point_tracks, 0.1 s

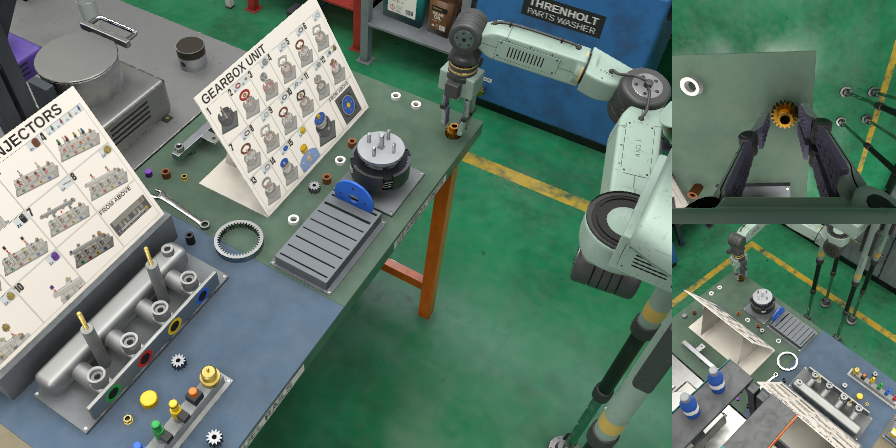R 277 -241 1635, 1 65 76, 82 43 -38, 36. Base. Camera 1143, -1 -64 -77
0: (460.1, 78.4, 1.543)
1: (443.2, 115.3, 1.645)
2: (464.4, 124.2, 1.624)
base: (0.000, 0.000, 0.000)

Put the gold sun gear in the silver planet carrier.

0: (460.0, 79.7, 1.546)
1: (443.1, 116.4, 1.648)
2: (464.3, 125.4, 1.627)
